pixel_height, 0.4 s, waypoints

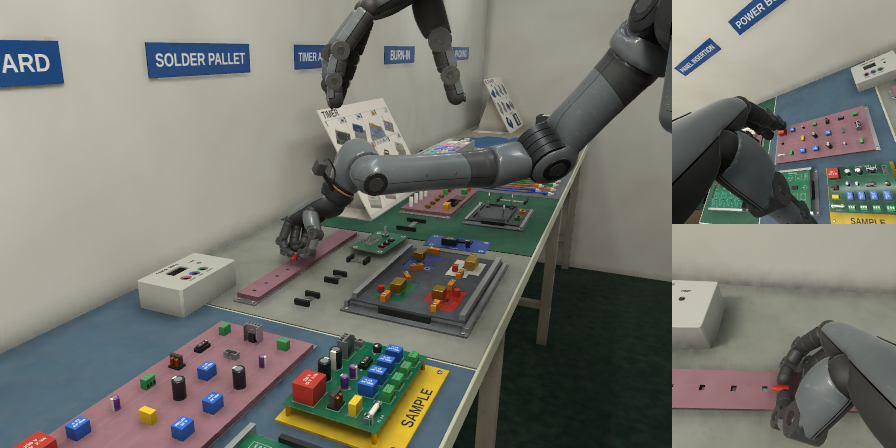R -80 375 989, -20 86 -46, -69 21 69, 0, tips 17 33 107, 25 54 109, 6 44 70, -13 41 62. L 59 38 566, 0 100 0, 100 0 -2, 96, tips 17 13 122, 29 -106 123, 6 -107 125, -18 -107 121. Base. Camera 401, 0 30 96, 100 1 0

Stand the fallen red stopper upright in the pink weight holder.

R290251043526479492501t500502499i500497499r500500500 L395091363
